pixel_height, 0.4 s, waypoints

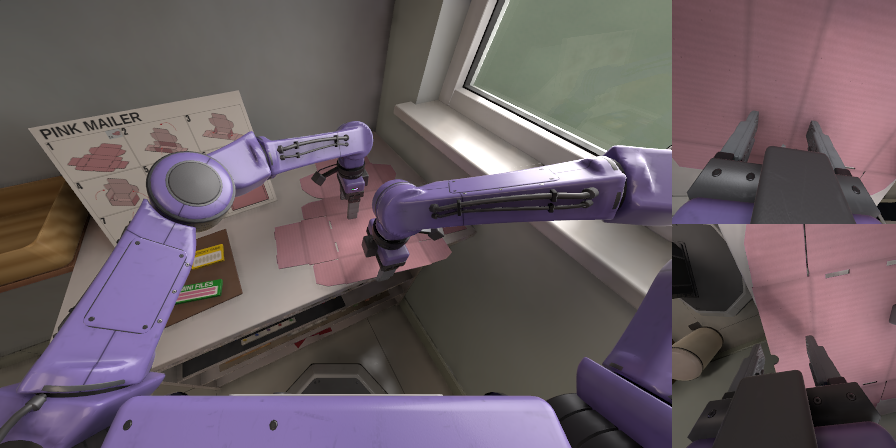R 99 470 257, -2 100 8, -24 -8 97, 60. L 37 485 457, 0 100 0, 24 0 -97, 70. Base. Head 0 52. Camera 500, 0 78 62, 100 0 0

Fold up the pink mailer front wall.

R376262022500500499500 L347206007500500500501 B500500500
